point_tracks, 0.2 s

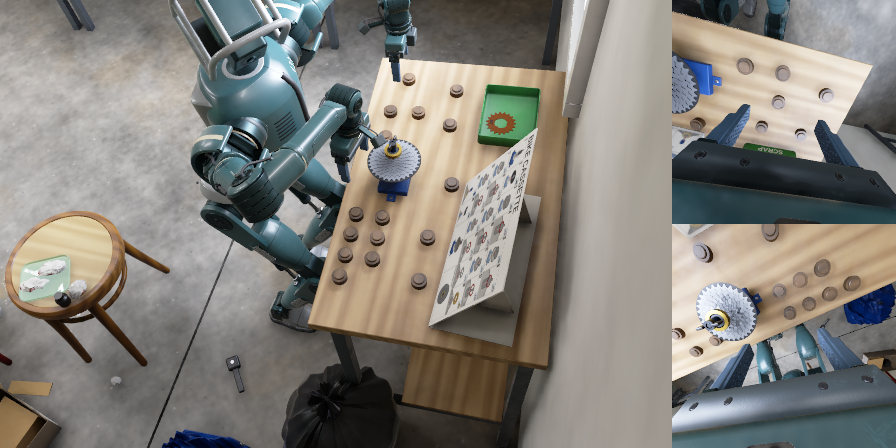R 44 -147 1563, 13 53 84, -44 79 -43, 90. L 171 -425 1763, 14 54 83, 24 -83 50, 90. Base. Camera 1462, -13 -53 -84
0: (348.1, 127.2, 1.462)
1: (363.9, 143.3, 1.586)
2: (343.7, 178.2, 1.539)
10: (396.7, 27.1, 1.663)
11: (403.4, 48.0, 1.790)
12: (395.4, 77.7, 1.735)
base: (0.000, 0.000, 0.000)

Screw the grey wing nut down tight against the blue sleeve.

done
